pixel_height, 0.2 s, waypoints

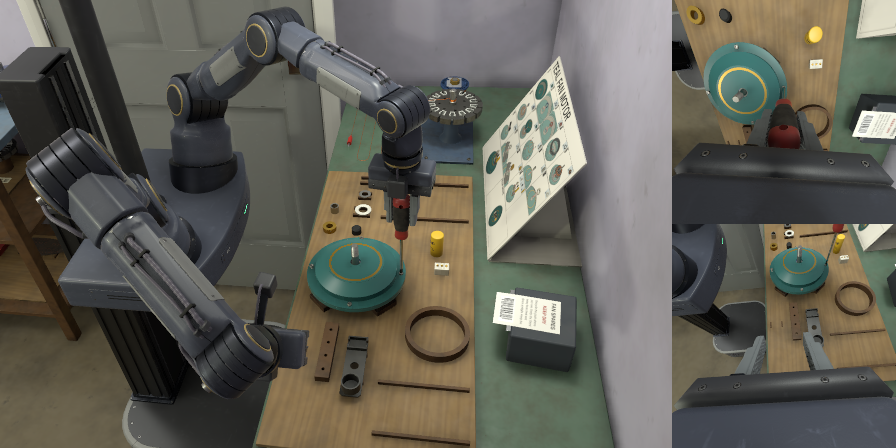R -129 746 593, 12 71 70, 99 0 -16, 50. L 73 758 874, 0 100 0, 95 0 -30, 33. Base. Camera 958, -4 66 75, 100 6 0

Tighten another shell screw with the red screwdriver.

R282337212500500500500 L400217195500557500467 B500500500
